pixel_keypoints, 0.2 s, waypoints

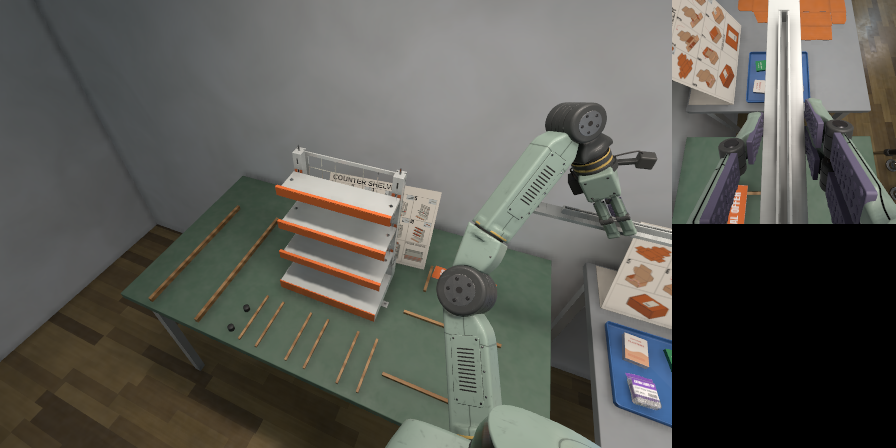R 575 -6 700, 60 72 34, -42 65 -63, 36. Base. Camera 1796, -2 -71 -70

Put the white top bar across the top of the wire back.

R759427499778484493781504504 B502514500
